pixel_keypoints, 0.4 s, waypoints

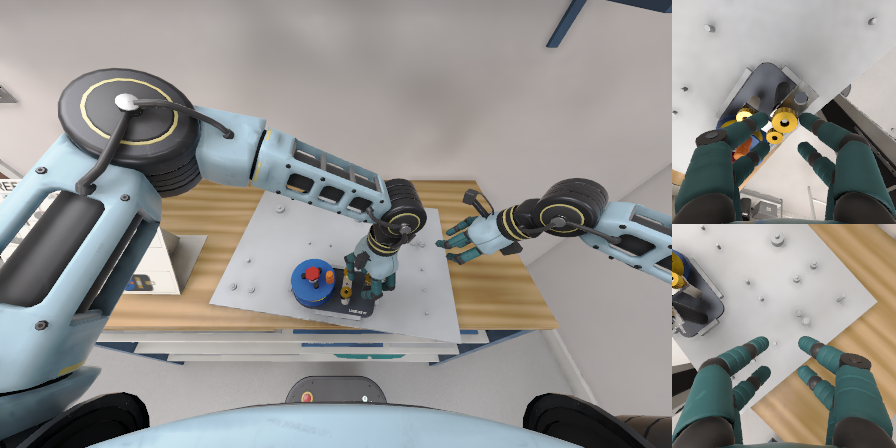R 269 46 521, -30 31 90, 73 -53 43, 30, tips 19 -23 131, 19 23 131, -19 23 131, -19 -23 131. L 65 125 494, -13 68 73, 53 67 -52, 31, tips 18 23 131, 19 -24 131, -19 -24 131, -19 24 131. Base. Head 0 52. Camera 582, 0 -62 -78

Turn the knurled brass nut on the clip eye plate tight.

R663505500607538497620518503t500500500i500500500m500500500r500500500 L543535499533593506523573492t500494500i500508500m500507500r500492500 B500500500
